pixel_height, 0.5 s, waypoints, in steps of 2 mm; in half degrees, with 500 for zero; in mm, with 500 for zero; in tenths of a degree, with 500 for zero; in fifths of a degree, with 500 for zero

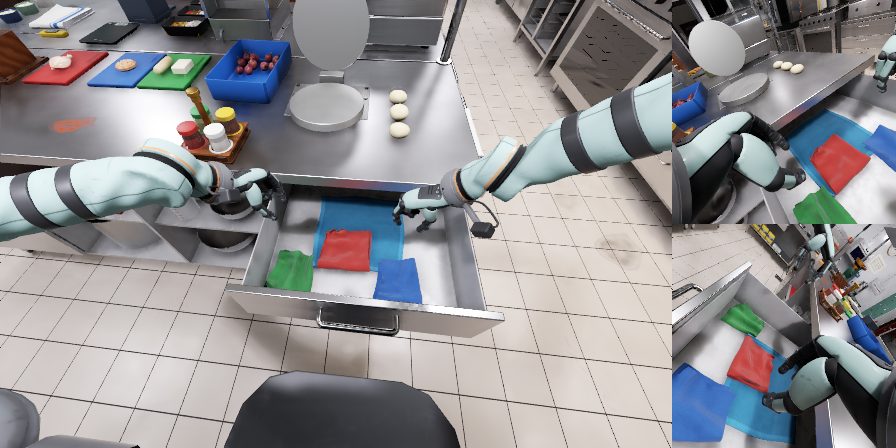R 144 438 300, 0 100 0, -92 0 40, 19, tips 13 18 105, 13 61 105, 5 37 62. L -120 393 314, 40 91 -13, -28 -1 -96, 18, tips 13 -18 104, 13 -61 105, 6 -36 63. Base. Head 6 46. Camera 1325, -1 82 57, 100 2 0

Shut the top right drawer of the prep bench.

R409224444500500500501t500500500i500500500m500500500 L276207467499499500501t500501500i499500500m500500500 B429500499 E505498
